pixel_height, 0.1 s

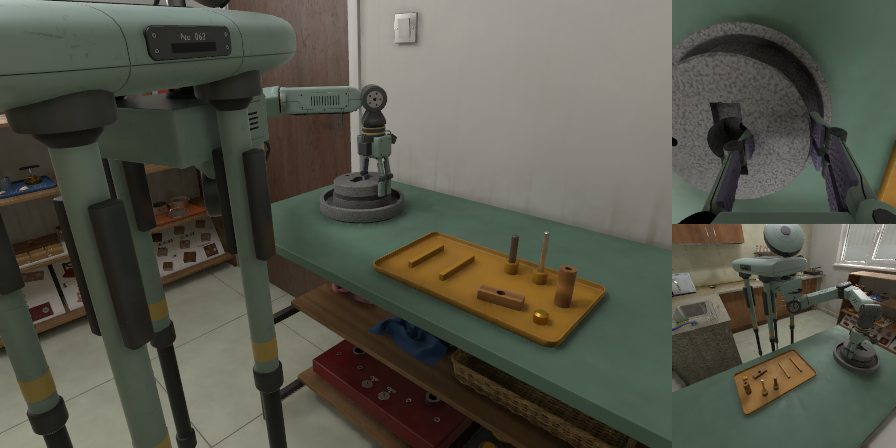R 97 396 1204, 2 100 -2, 68 -3 -73, 57. Base. Camera 474, -1 39 92, 100 4 0

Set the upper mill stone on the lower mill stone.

R374184084504500503490 B500500500
